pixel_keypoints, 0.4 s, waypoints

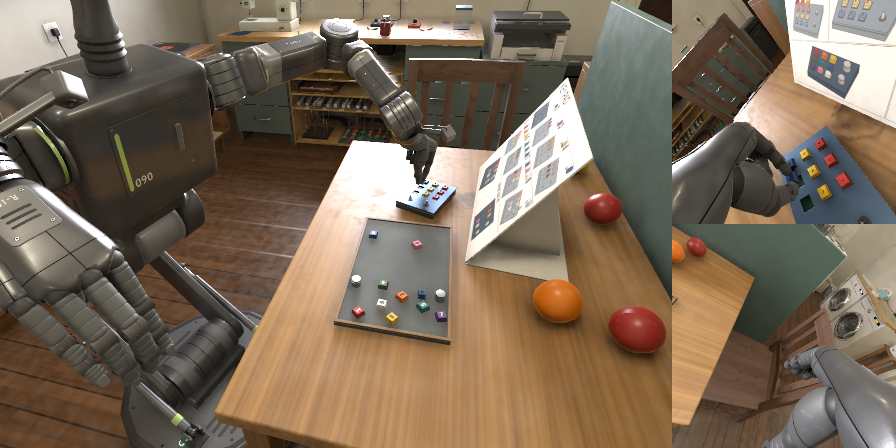R -198 87 349, 4 80 60, 87 27 -42, 96, tips 15 -12 123, 21 106 124, 4 106 125, -13 107 122, -28 104 102. L 217 -119 996, 3 80 59, -60 49 -63, 1, tips 15 -35 125, 16 -59 125, 6 -44 72, -9 -40 64, -22 -39 57. Camera 560, -4 -80 -60

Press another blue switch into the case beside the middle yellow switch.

R215480499240610500322684499 L589366506583434508585430503t500497500i500502499m500500500r500500500l501500501
